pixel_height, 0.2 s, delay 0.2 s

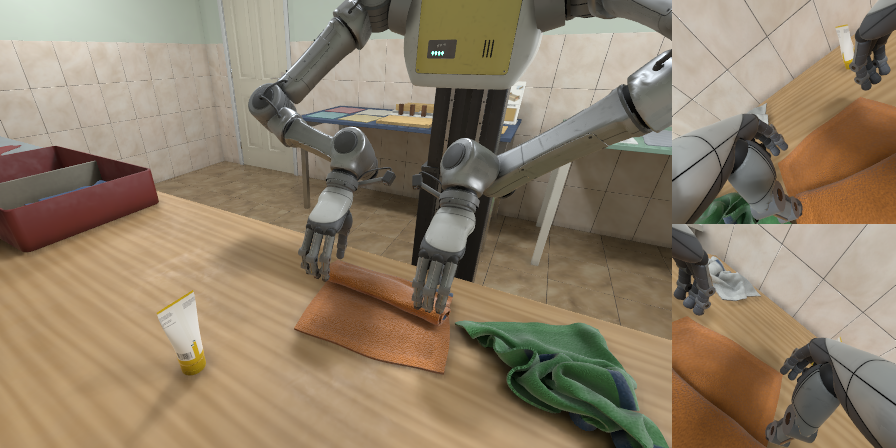R -10 378 571, -3 100 -5, -46 -5 -89, 71, tips 11 7 134, 25 94 135, 6 94 135, -12 95 131. L 164 377 484, -3 100 -5, 46 6 89, 71, tips 11 -7 134, 25 -95 136, 6 -95 135, -11 -95 131. Base. Camera 473, 0 45 89, 100 1 0

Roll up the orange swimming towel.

R326276089502497499501t500500500i500500500m500500500r500500500 L428304089502497499501t500500500i500500500m500500500r500500500 B500500500
